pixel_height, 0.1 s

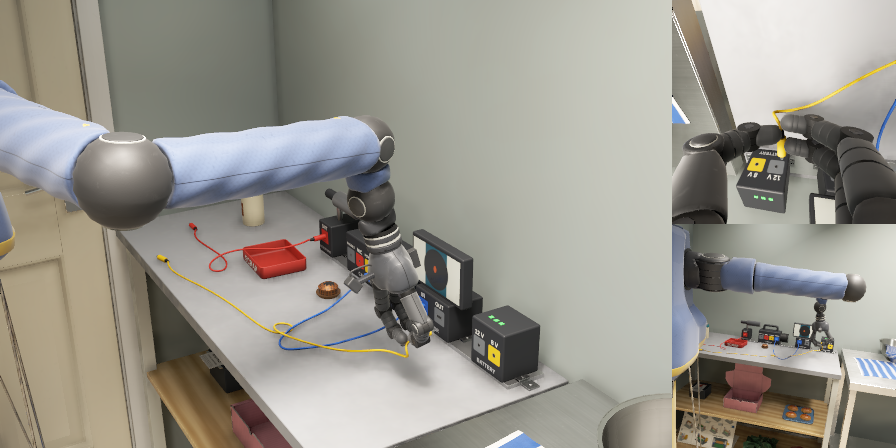R 107 750 1328, 25 97 -4, -39 14 91, 0, tips 0 -15 158, 15 5 160, -15 11 160. Camera 835, -1 37 93, 100 3 0

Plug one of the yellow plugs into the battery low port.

R432349082503507521499t500504498i500497498m500497498
